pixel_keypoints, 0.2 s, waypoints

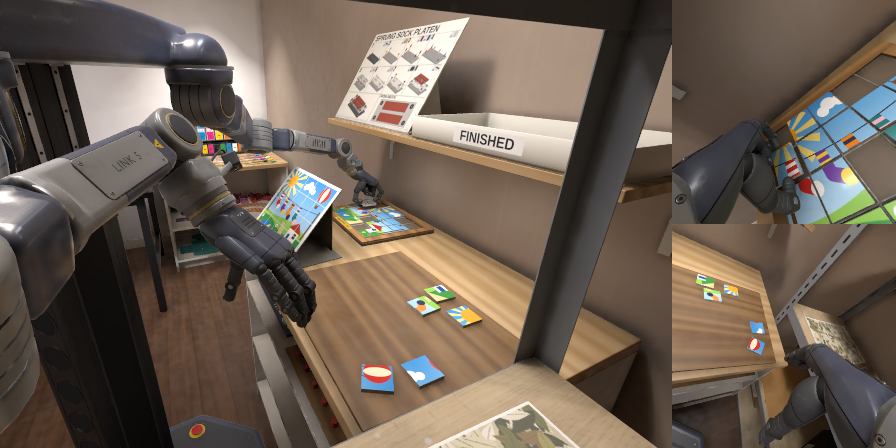R -94 105 479, -1 92 39, 97 11 -23, 96, tips 15 -12 123, 21 106 124, 4 106 125, -13 107 122, -28 104 102. L 117 -77 1295, -2 92 38, -92 14 -37, 28, tips 16 -18 107, 16 -77 108, 6 -44 65, -10 -41 58, -22 -42 52. Base. Camera 458, 1 -92 -39

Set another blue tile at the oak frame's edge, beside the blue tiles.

R425492500394602500471623500 L532422500526469503534468498t500496499i501506498m500500500r500500500l500500500 B500500500
